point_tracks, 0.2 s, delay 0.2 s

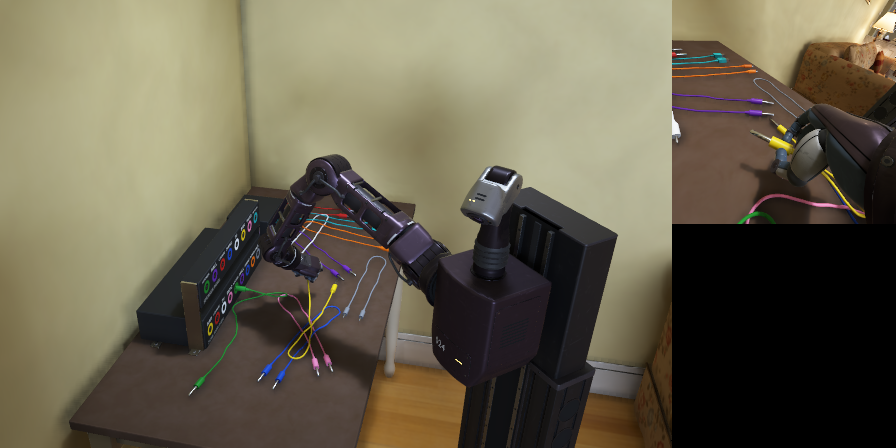R -80 143 1788, -8 58 81, 99 -6 14, 2, tips 15 29 90, 15 50 91, 6 38 53, -8 36 47, -18 35 43. Base. Camera 1054, 1 -88 -48
0: (308.2, 251.0, 1.690)
1: (302.2, 274.8, 1.786)
2: (310.2, 274.2, 1.789)
3: (0.015, 0.029, 0.090)
4: (0.015, 0.050, 0.091)
5: (0.006, 0.038, 0.053)
6: (-0.008, 0.036, 0.047)
7: (-0.018, 0.035, 0.043)
base: (0.000, 0.000, 0.000)

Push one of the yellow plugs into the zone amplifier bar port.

0: (307.4, 251.6, 1.686)
1: (301.9, 275.2, 1.782)
2: (309.0, 274.6, 1.785)
3: (0.016, 0.037, 0.086)
4: (0.016, 0.041, 0.087)
7: (-0.018, 0.034, 0.043)
base: (0.065, 0.072, 0.110)
